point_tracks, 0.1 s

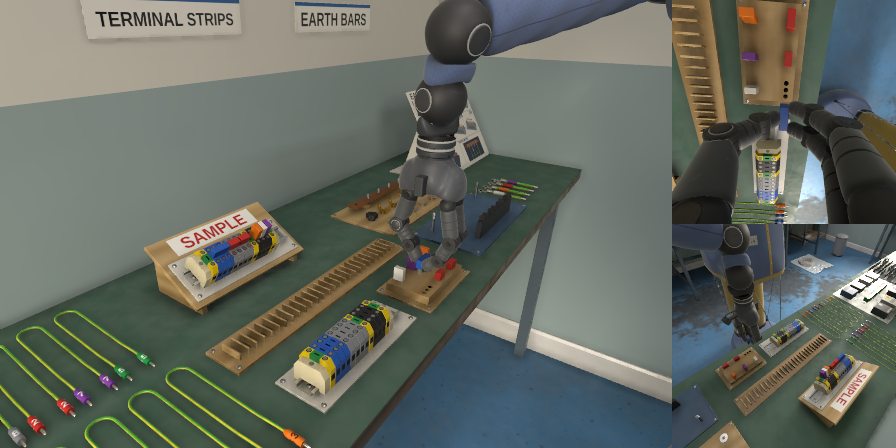R 154 52 791, -1 91 41, 80 25 -54, 7, tips 0 -16 176, 15 14 179, -15 14 178. Camera 473, 1 -91 -41
0: (430.4, 188.0, 0.741)
1: (416.6, 251.0, 0.798)
2: (430.9, 255.5, 0.784)
3: (0.000, -0.016, 0.176)
4: (0.015, 0.014, 0.179)
5: (-0.015, 0.014, 0.178)

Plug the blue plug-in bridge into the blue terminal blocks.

0: (412.9, 191.5, 0.711)
1: (403.0, 257.8, 0.765)
2: (413.7, 261.1, 0.754)
3: (0.000, -0.004, 0.172)
4: (0.015, 0.004, 0.175)
5: (-0.015, 0.006, 0.175)
